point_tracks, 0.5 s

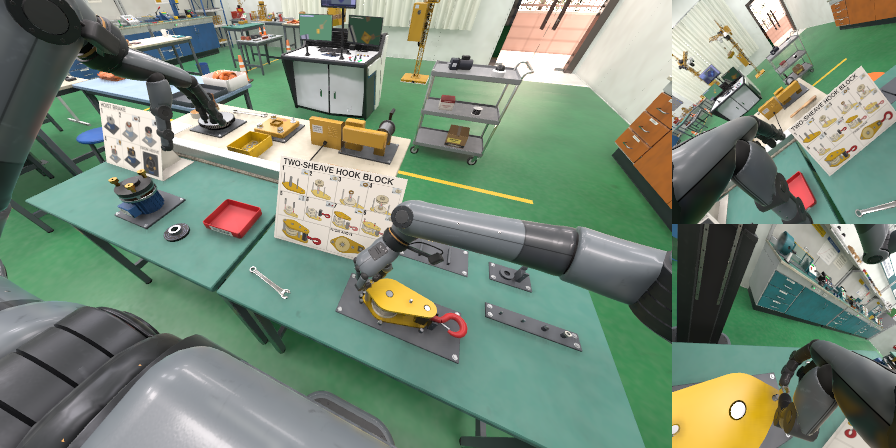R 91 158 600, 0 68 73, -92 28 -26, 1, tips 16 32 107, 25 56 109, 6 44 67, -13 41 60. L -273 -181 430, 0 68 73, -40 67 -63, 96, tips 17 13 122, 29 -106 123, 6 -107 125, -18 -107 121. Base. Camera 1439, 0 -68 -73
0: (374.6, 256.2, 0.512)
1: (372.3, 280.5, 0.603)
2: (365.3, 283.3, 0.597)
3: (0.016, 0.032, 0.107)
4: (0.025, 0.056, 0.109)
5: (0.006, 0.044, 0.067)
6: (-0.013, 0.041, 0.060)
10: (155.9, 50.8, 0.342)
11: (166.2, 142.2, 0.393)
12: (214.7, 117.3, 0.466)
13: (0.017, 0.013, 0.122)
14: (0.029, -0.106, 0.123)
15: (0.006, -0.107, 0.125)
16: (-0.018, -0.107, 0.121)
base: (0.000, 0.000, 0.000)

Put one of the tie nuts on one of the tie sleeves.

0: (374.2, 259.7, 0.523)
1: (371.8, 283.1, 0.614)
2: (365.3, 285.7, 0.609)
3: (0.018, 0.036, 0.106)
4: (0.025, 0.053, 0.107)
5: (0.006, 0.044, 0.068)
10: (156.2, 51.7, 0.342)
11: (166.5, 142.7, 0.394)
12: (214.8, 117.8, 0.467)
